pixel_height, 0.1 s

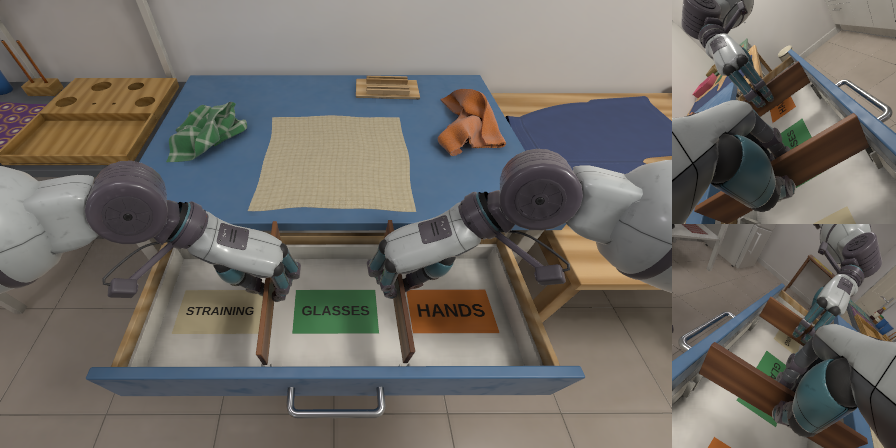R 104 486 275, -11 99 6, -99 -11 -5, 2, tips 21 46 153, 33 69 154, 8 69 154. L -114 500 276, 9 99 7, -100 9 -3, 2, tips 21 -48 153, 34 -70 154, 8 -71 154. Base. Head 0 50. Camera 598, 0 77 64, 100 0 0

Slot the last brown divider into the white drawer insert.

R395282114496497502498t504524490i498487495m500489494 L268288097500500499498t502478491i498512496m500512495 B500500500 E500500
